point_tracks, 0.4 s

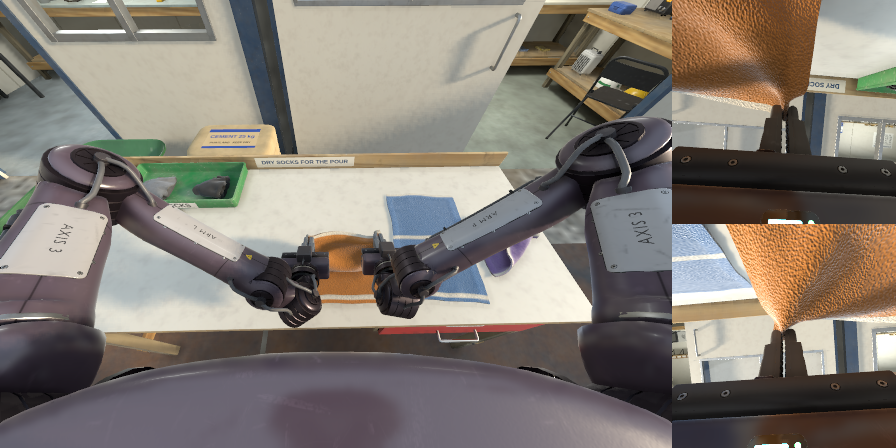R 116 40 617, -2 -51 86, -100 1 -1, 2. L -74 50 612, -2 -51 86, -100 2 -1, 4. Base. Head 0 54. Camera 1485, 0 -58 -81
0: (386.6, 267.0, 0.513)
1: (381.2, 237.5, 0.617)
2: (373.0, 237.6, 0.617)
10: (303.5, 271.7, 0.508)
11: (303.5, 241.2, 0.611)
12: (312.4, 241.1, 0.612)
base: (0.000, 0.000, 0.000)
head: (-0.001, 0.949)

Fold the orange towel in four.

0: (386.1, 242.0, 0.514)
1: (380.4, 217.1, 0.619)
2: (373.0, 217.2, 0.618)
10: (303.3, 246.0, 0.509)
11: (303.4, 220.3, 0.613)
12: (312.2, 220.1, 0.614)
base: (0.000, 0.000, -0.001)
